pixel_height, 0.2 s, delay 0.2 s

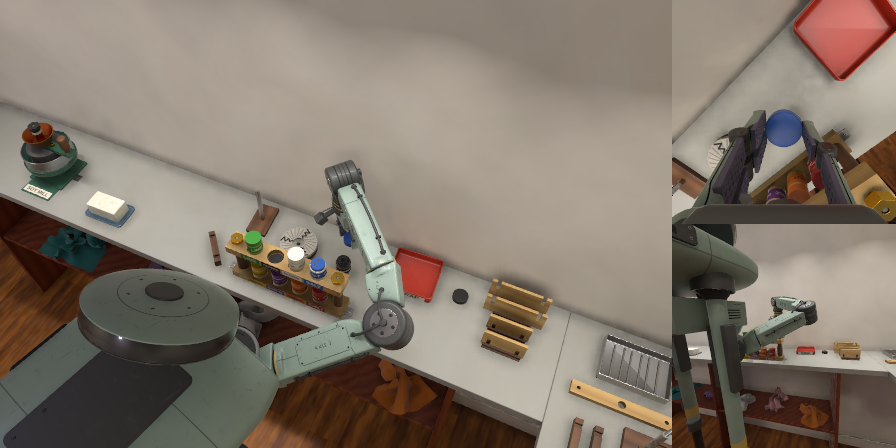R 24 1265 919, 9 100 4, 38 0 -93, 41. Base. Camera 1405, -1 80 60, 100 1 0

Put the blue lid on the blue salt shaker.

R334237205499521501494 B500500500
